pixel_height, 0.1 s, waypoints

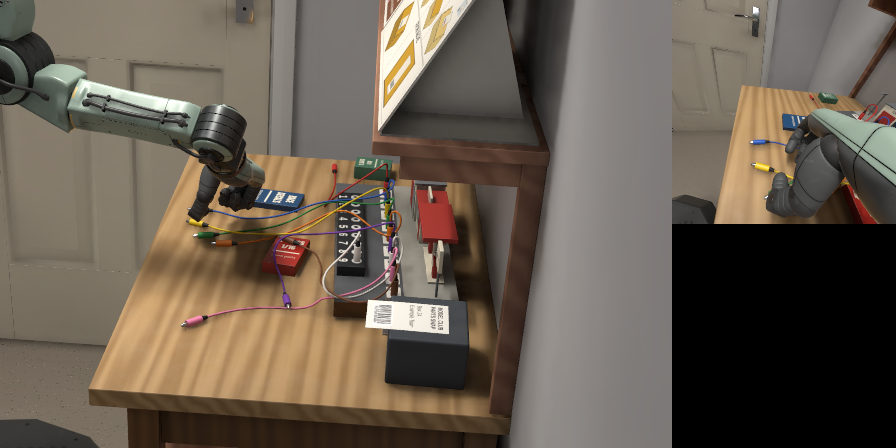R -168 826 1731, -32 93 19, 52 0 85, 22, tips 23 28 129, 23 84 130, 8 53 90, -13 48 80. Camera 866, 2 44 90, 100 -5 0

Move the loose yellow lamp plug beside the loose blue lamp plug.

R212210041500500500501t500500500i500501500m500500500r500500500
